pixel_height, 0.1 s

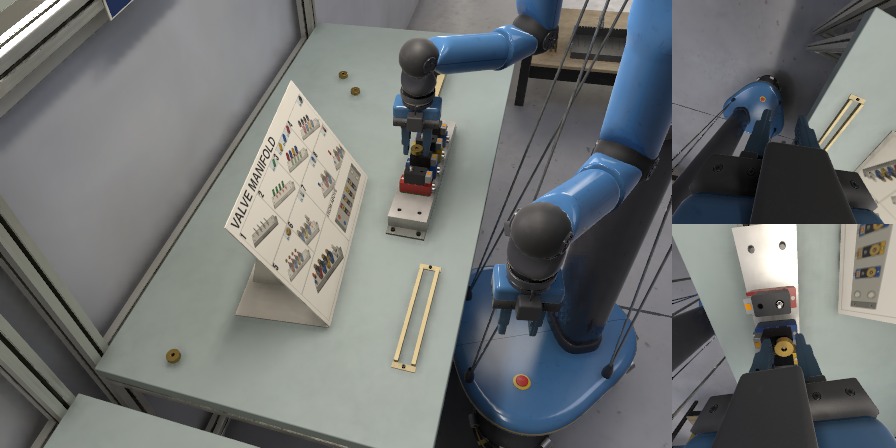R 103 841 992, 0 100 0, -98 0 22, 33. L 217 813 513, 0 100 0, -99 0 13, 36. Base. Camera 953, -6 73 68, 100 9 0

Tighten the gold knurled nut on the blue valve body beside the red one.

R416147111500500500467 L516323140
